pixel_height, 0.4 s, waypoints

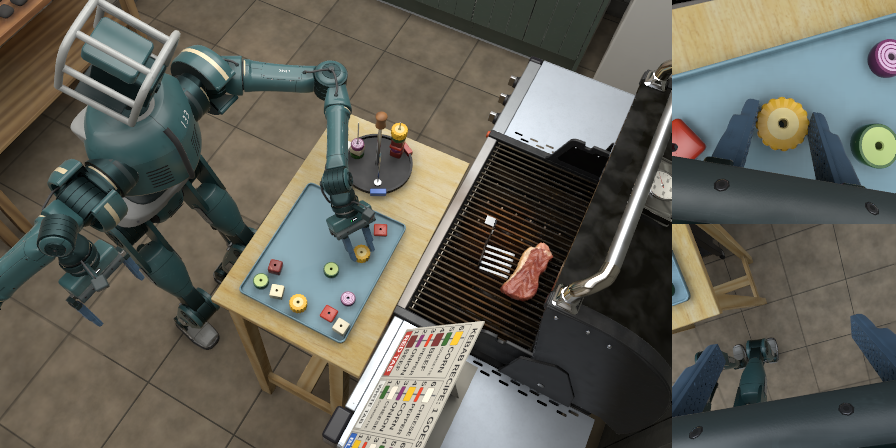R -446 1168 484, 24 96 -17, -56 -1 -83, 110. L 62 1422 715, 30 82 -49, -85 0 -52, 43. Base. Camera 1453, 0 87 49, 100 0 0

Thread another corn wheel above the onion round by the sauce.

R116296285501500501500 L361248040500500500493 B500500500
